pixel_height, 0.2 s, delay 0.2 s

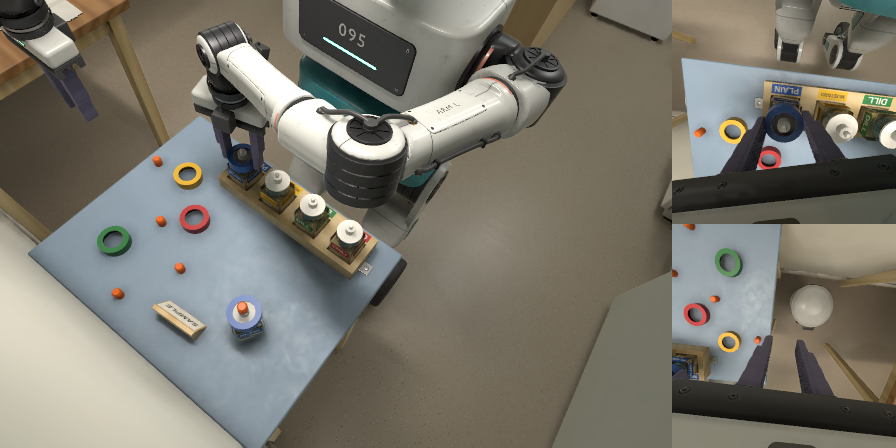R -410 621 546, 0 100 0, -79 0 61, 36. L -124 697 509, 0 100 0, 93 0 -36, 56. Base. Camera 800, 8 88 46, 100 -9 0

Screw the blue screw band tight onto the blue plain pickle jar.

R080105179 L242155103500601500489 B500500500
